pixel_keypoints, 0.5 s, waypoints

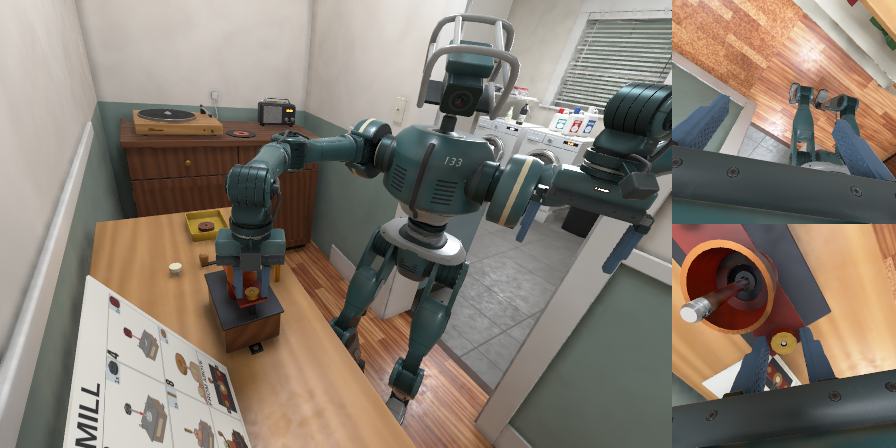R -157 123 569, -13 87 48, 97 1 23, 34. L 360 39 481, -13 87 47, -82 -37 45, 110. Base. Camera 529, 13 -87 -47

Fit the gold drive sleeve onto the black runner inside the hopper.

R415481462401570466431568467 B500500500
